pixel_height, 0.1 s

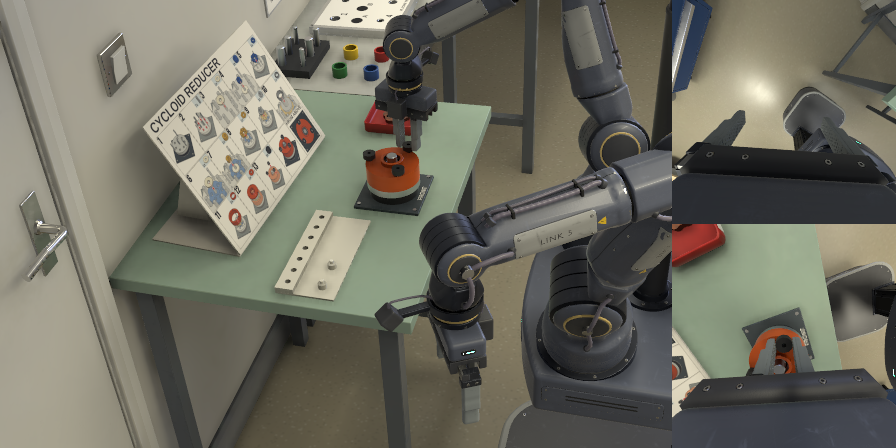R 42 1087 1662, 0 100 0, 84 0 -54, 24. L 69 986 928, 0 100 0, -19 0 98, 110. Base. Camera 1186, -6 61 79, 100 9 0

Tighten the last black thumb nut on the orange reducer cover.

R407141099500553500489 B500500500
